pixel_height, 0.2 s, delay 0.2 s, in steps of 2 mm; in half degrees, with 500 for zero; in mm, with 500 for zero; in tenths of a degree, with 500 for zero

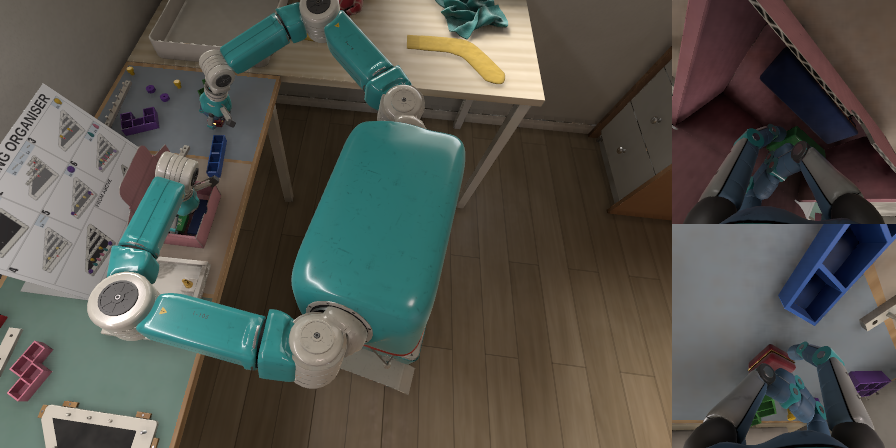R -363 813 758, -32 94 9, -93 -33 17, 0, tips 0 24 80, 15 0 123, 0 -4 96, -61 0 123. L -399 809 436, -34 94 4, 93 34 -12, 0, tips 0 -23 80, 6 0 123, 0 6 96, -53 0 123. Base. Camera 1602, 0 89 45, 100 0 0

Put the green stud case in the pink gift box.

R215122391500500500500t500500505i500500500m500494492r500500500 L182217387500500500500t500500505i491500495m500507490r512500500 B500500500
